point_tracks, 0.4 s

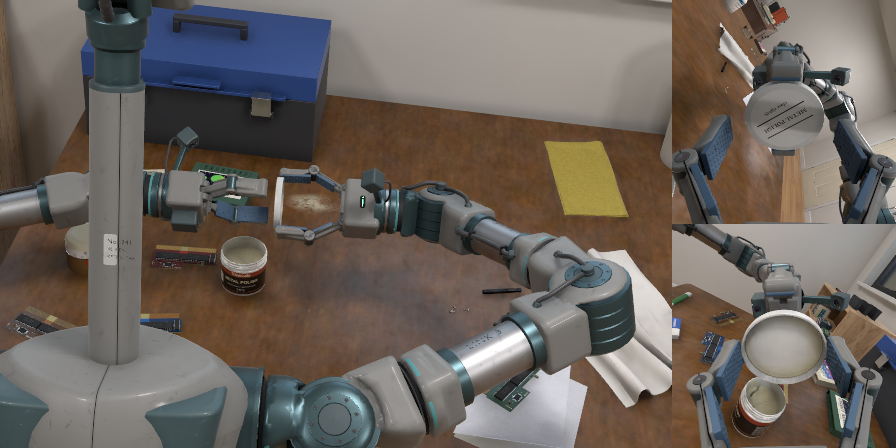R -74 -29 1569, -100 -7 -2, 6 -92 38, 73. L -99 -30 1569, 100 7 2, 4 -36 -93, 88. Camera 1878, 7 -78 -62
0: (367.9, 208.7, 1.571)
1: (279.9, 233.4, 1.552)
2: (285.0, 172.3, 1.587)
10: (178.7, 195.7, 1.567)
11: (263.7, 186.6, 1.519)
12: (264.9, 216.1, 1.619)

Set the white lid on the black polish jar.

0: (367.8, 208.7, 1.571)
1: (280.1, 230.2, 1.553)
2: (284.7, 175.4, 1.585)
10: (190.4, 196.8, 1.567)
11: (275.9, 187.5, 1.519)
12: (276.3, 216.9, 1.619)
